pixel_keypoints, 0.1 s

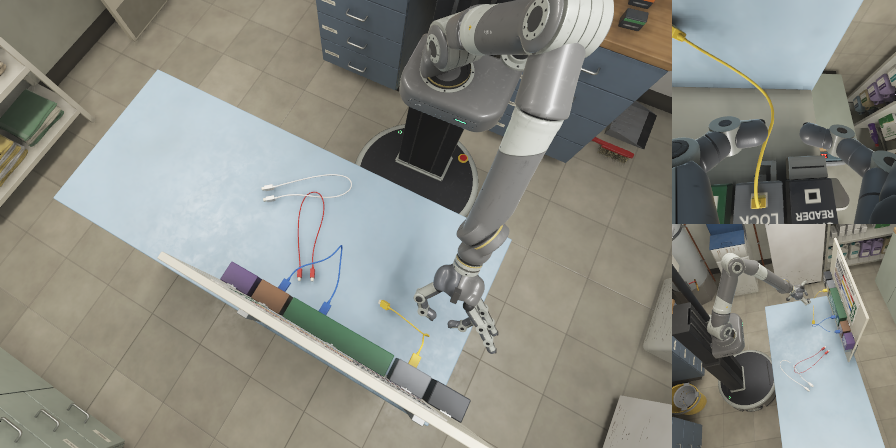R 263 245 961, -17 82 54, 90 35 -26, 29, tips 0 -27 158, 30 124 157, 0 25 160, -30 124 157. Base. Camera 1162, -6 -31 -95

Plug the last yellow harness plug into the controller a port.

R613593503591636510607644517t500500500i500500500m500500500r500500500 B500500500
